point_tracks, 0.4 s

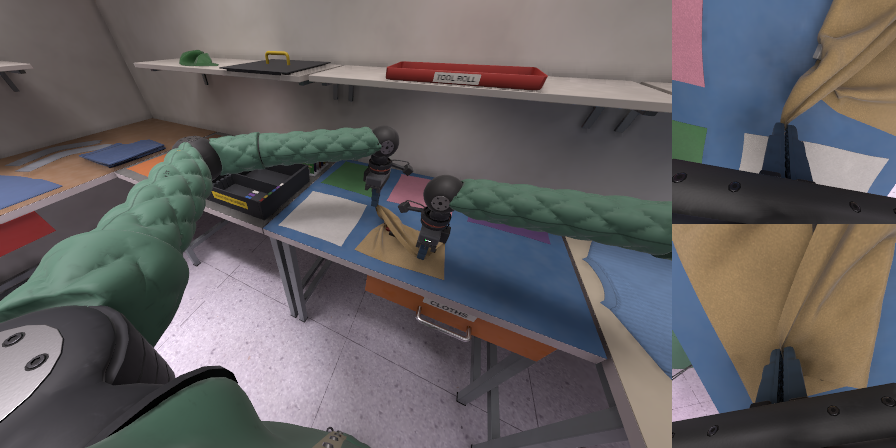R 251 88 655, 1 75 66, 45 -59 67, 3. L 134 -75 772, 0 76 65, -45 58 -67, 2. Base. Camera 1271, 0 -76 -66
0: (432.2, 222.1, 0.576)
1: (420.0, 255.7, 0.648)
2: (421.5, 250.4, 0.663)
10: (378.4, 169.3, 0.693)
11: (373.0, 202.8, 0.764)
12: (375.1, 199.5, 0.779)
base: (0.000, 0.000, 0.000)

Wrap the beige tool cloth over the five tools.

0: (431.8, 222.9, 0.576)
1: (419.6, 256.8, 0.647)
2: (421.2, 250.8, 0.664)
10: (378.5, 169.4, 0.693)
11: (373.0, 202.7, 0.765)
12: (375.0, 199.6, 0.779)
